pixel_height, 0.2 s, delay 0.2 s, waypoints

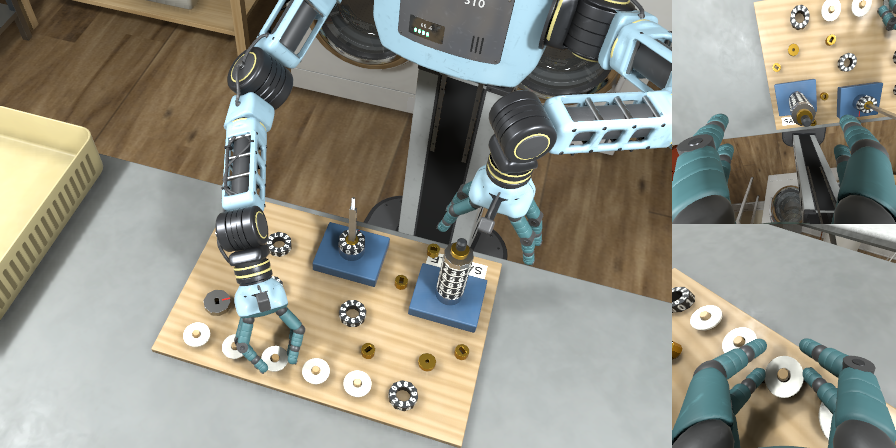R -98 1070 511, 23 67 -71, -95 0 -31, 33, tips 19 -25 131, 19 24 130, -19 29 131, -19 -29 131. L 229 848 608, 0 100 0, -90 0 44, 112, tips 19 66 131, 19 -66 131, -19 -66 131, -19 66 131. Camera 1111, 0 81 59, 100 0 0

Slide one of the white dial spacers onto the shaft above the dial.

R280336084500500500505t500498500i500504501m500498500r500503500 L489231263500500500500
